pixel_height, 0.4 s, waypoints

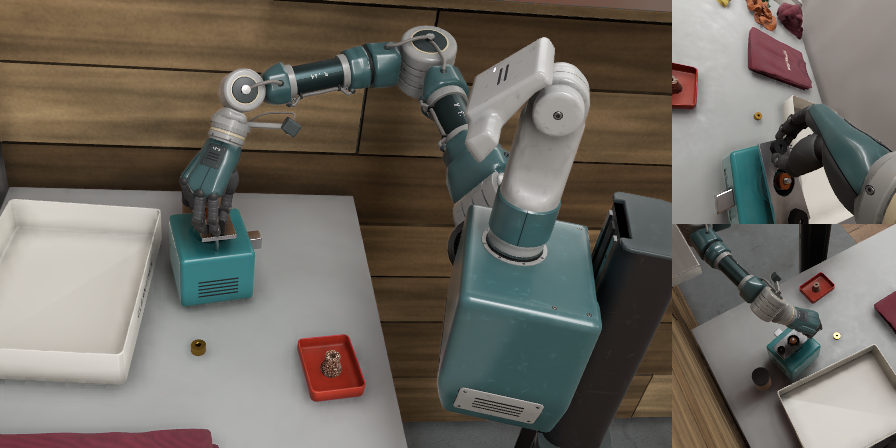R -117 783 1034, 1 100 0, -39 0 -92, 19, tips 15 27 124, 24 62 125, 6 61 125, -10 43 56, -22 42 51. Base. Camera 953, 6 59 80, 99 -11 0

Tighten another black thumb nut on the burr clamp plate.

R215222171499475500509t500495499i500506500m500507500r500500501l500499501 B500500500
